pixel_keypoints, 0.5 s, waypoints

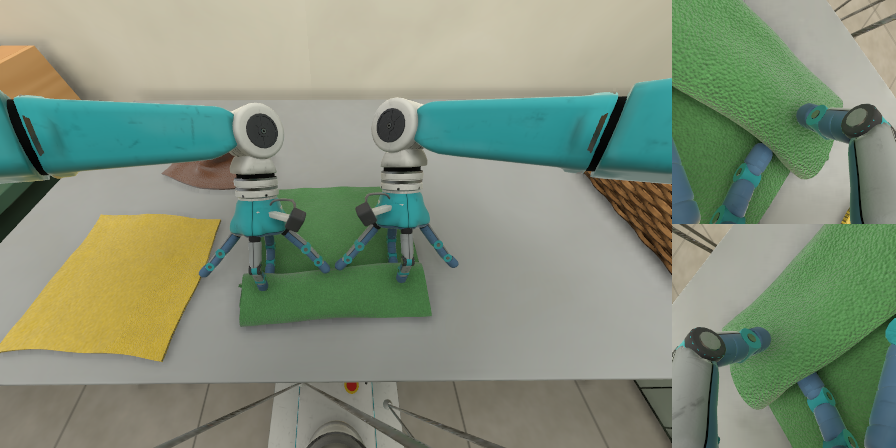R 100 72 389, 3 96 26, -3 -26 96, 30, tips 0 -21 123, 93 0 111, 0 22 124, -90 0 114. L -111 83 382, 2 96 26, 4 26 -96, 28, tips 0 21 123, 94 0 110, 0 -21 123, -95 0 110. Base. Head 0 54. Camera 395, 0 -58 -81

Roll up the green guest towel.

R567450430565571495555541500t500497500i503500497m500502500r495500496 L418461426425583493433551500t500503500i502500498m500497500r498500498 B500500500
